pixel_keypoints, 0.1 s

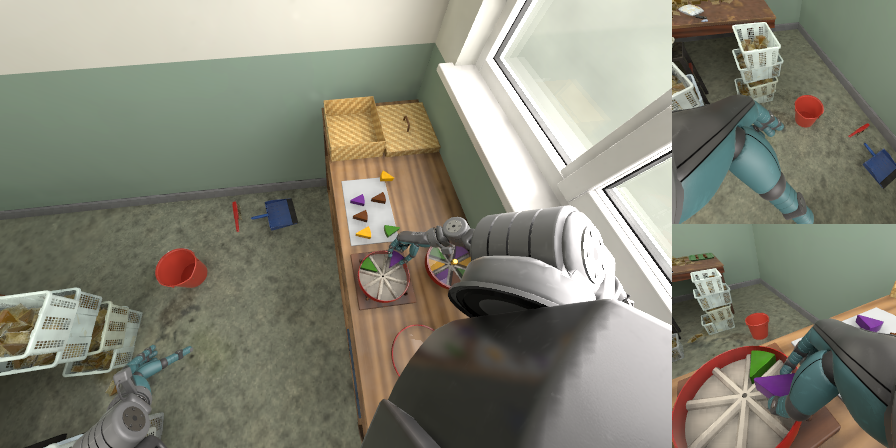R 215 121 848, -35 77 53, -79 -55 26, 16, tips 15 25 124, 15 68 125, 7 44 66, -10 42 60. L -424 322 600, 23 -15 96, 96 -15 -25, 96, tips 15 12 123, 21 -106 124, 4 -106 125, -13 -107 122. Base. Camera 910, 0 -43 -90

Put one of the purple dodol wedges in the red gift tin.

R575514512560553513555547509t501506499i500495499m500500500r500500500 L280746500 B500500500
